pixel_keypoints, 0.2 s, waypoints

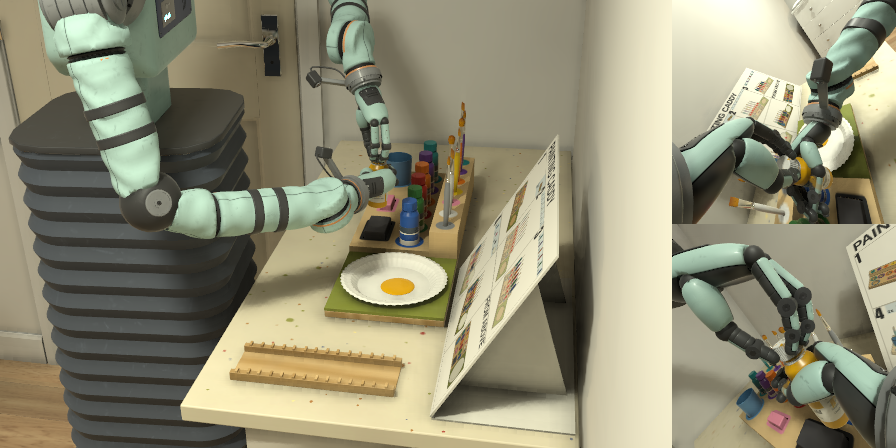R 71 -98 1617, -6 -28 96, 100 -5 4, 0, tips 11 45 99, 18 40 102, 4 30 99. L 67 -121 1556, 7 91 41, -42 -35 84, 13, tips 11 -25 104, 19 -46 103, 8 -56 106. Base. Camera 780, -3 -90 -44

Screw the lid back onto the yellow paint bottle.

R543442500532418500543417499t507523484i498481488m500497498 L535295500536392497542397504t502486496i500498501m498514494 B500500500
